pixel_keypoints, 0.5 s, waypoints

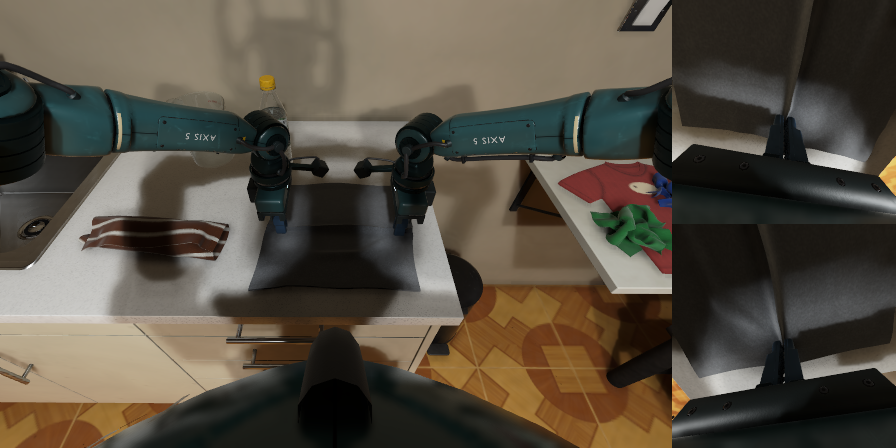R 127 7 643, -1 66 75, 2 -75 66, 4. L -111 3 647, 0 67 74, -1 74 -67, 4. Base. Head 0 48. Camera 1407, 0 -67 -74

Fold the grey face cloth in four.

R575421471564497477563487472 L433416473442493479444483473 B500500500
